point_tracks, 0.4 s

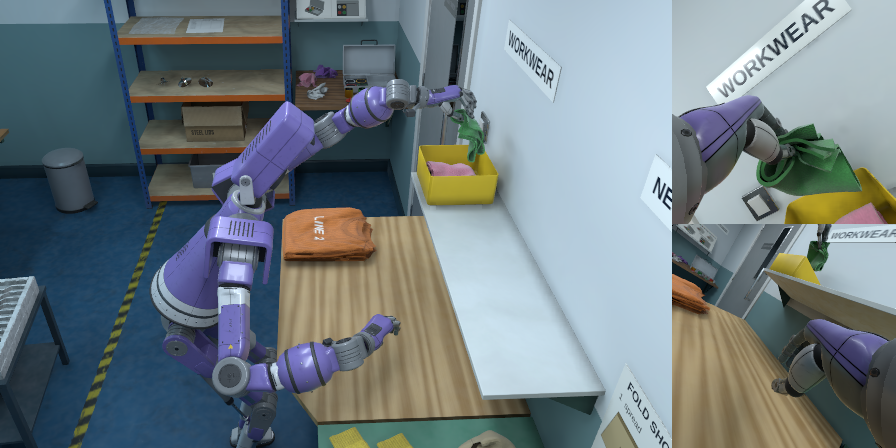R 135 314 1662, 34 43 84, 50 -84 23, 28, tips 15 25 125, 21 69 125, 4 68 125, -13 69 122. L 392 -321 1760, 70 57 43, -72 60 36, 1, tips 18 -38 124, 22 -56 127, 9 -53 127, -12 -78 122. Base. Camera 2141, 1 -83 -56
0: (370.6, 322.3, 1.561)
1: (378.7, 342.0, 1.657)
2: (386.9, 326.9, 1.668)
3: (0.015, 0.025, 0.125)
4: (0.021, 0.069, 0.125)
5: (0.004, 0.068, 0.125)
6: (-0.013, 0.069, 0.122)
10: (441.3, 88.4, 1.708)
11: (463.4, 117.7, 1.763)
12: (469.0, 113.0, 1.756)
13: (0.018, -0.038, 0.124)
14: (0.022, -0.056, 0.127)
15: (0.009, -0.053, 0.127)
16: (-0.012, -0.078, 0.122)
base: (0.000, 0.000, 0.000)

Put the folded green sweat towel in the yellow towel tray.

0: (370.6, 322.4, 1.562)
1: (378.7, 342.0, 1.657)
2: (386.9, 326.9, 1.668)
3: (0.015, 0.025, 0.124)
5: (0.004, 0.069, 0.125)
10: (445.9, 92.5, 1.716)
11: (468.2, 121.3, 1.770)
12: (473.5, 116.9, 1.763)
13: (0.021, -0.078, 0.102)
14: (0.019, -0.026, 0.113)
15: (0.005, -0.039, 0.119)
